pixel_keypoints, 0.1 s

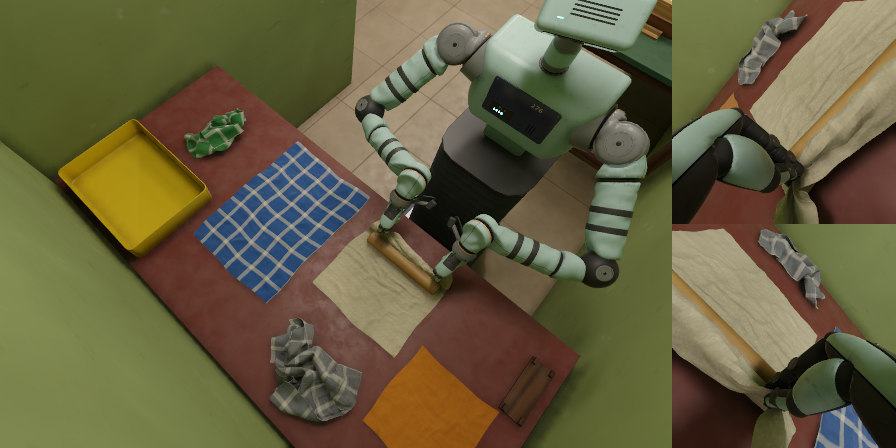R 154 19 1205, -1 40 92, -68 66 -30, 0, tips 13 33 105, 19 41 105, 4 37 104. L 298 147 1157, -1 40 91, 69 -66 30, 0, tips 12 -38 103, 18 -36 103, 4 -38 104. Base. Camera 1178, 1 -40 -91

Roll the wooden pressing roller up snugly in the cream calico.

R554484498t506538477i495473484m501489493 L610555498t506468480i497519488m501511494 B500500500
